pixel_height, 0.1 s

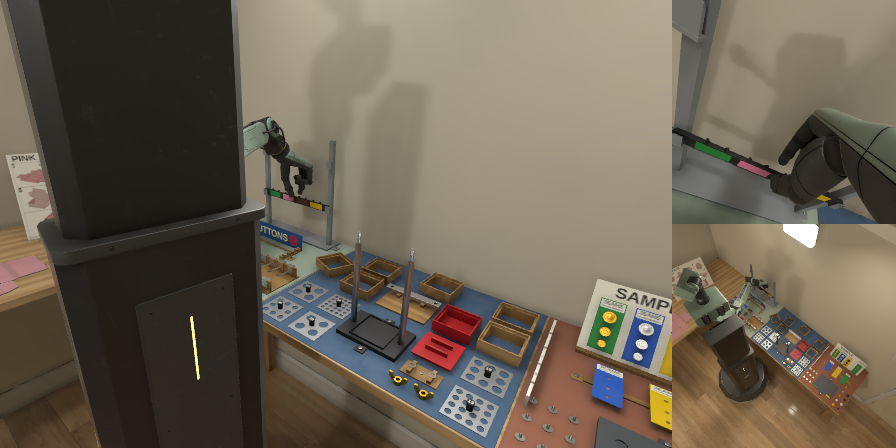R -126 377 1276, 3 100 6, 74 -6 67, 7, tips 19 38 149, 21 75 150, 8 53 87, -13 48 79. Base. Camera 552, 2 36 93, 100 -4 0

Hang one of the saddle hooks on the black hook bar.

R295188188499500500501t501500500i500500500m500500501r500500500 B500500500
